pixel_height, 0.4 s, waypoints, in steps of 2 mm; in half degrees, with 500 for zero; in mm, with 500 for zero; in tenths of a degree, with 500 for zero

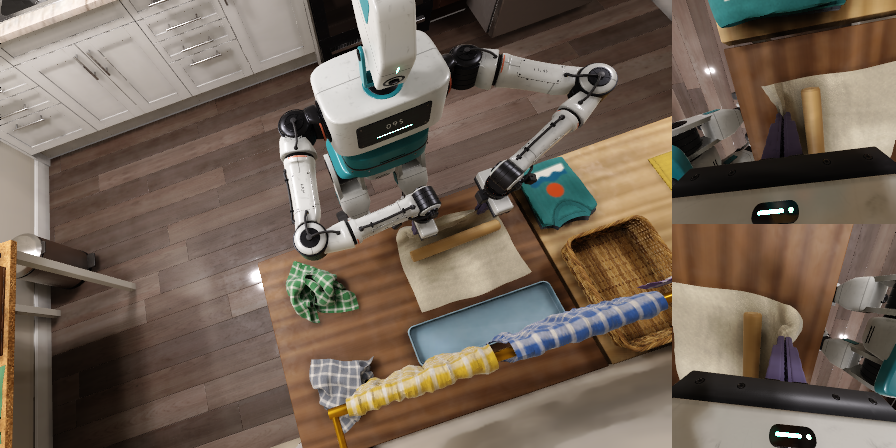R 103 1105 374, -2 100 5, -31 -5 95, 2. L 310 1117 437, -1 100 5, 31 5 -95, 2. Base. Camera 1976, -13 93 34, 99 14 0

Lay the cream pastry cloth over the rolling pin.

R420237443511500504501 L484214437511500504501 B500500500
